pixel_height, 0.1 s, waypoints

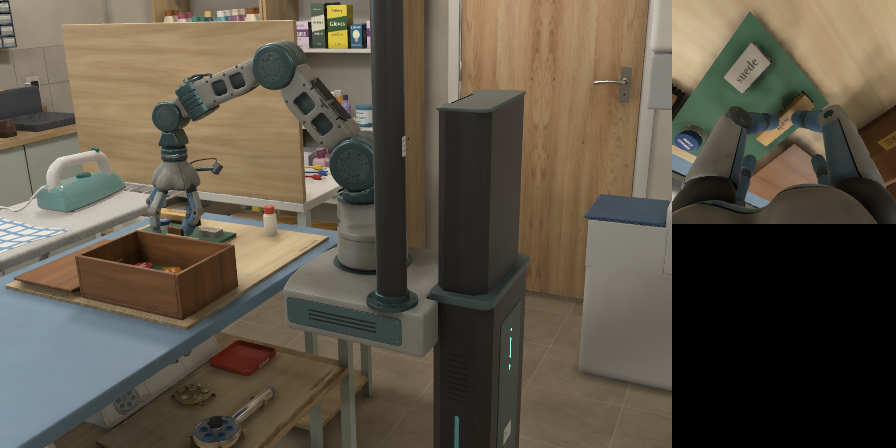R -392 517 1612, -3 100 -5, -48 -6 -87, 76, tips 0 -22 157, 27 0 158, 0 73 158, -74 0 158. Base. Camera 584, -1 31 95, 100 4 0

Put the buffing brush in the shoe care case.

R177220078501519501501t500500500i496500499m500501499r500500500 B500500500
